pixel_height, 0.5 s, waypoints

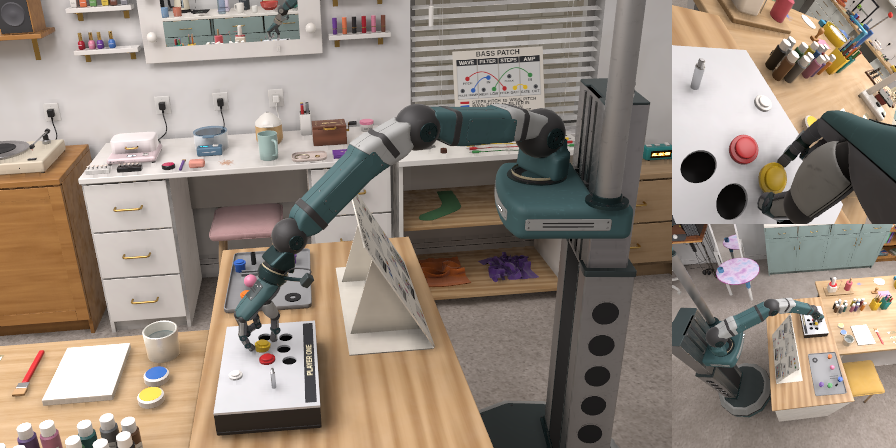R -197 823 1249, 11 99 5, -90 12 -42, 22, tips 15 21 124, 15 71 125, 7 45 63. Base. Camera 899, -2 41 91, 100 5 0

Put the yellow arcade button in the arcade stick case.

R263334090501499498501t500501500i500502500m500500502
